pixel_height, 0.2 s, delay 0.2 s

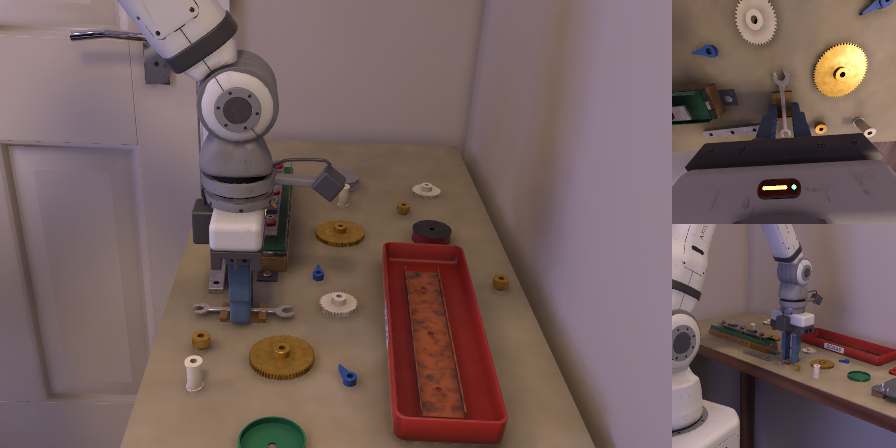R -78 427 629, 0 100 1, 3 1 -100, 20. Base. Camera 444, 2 47 89, 100 -5 0

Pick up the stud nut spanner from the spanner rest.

R241301016499500499480 B500500500
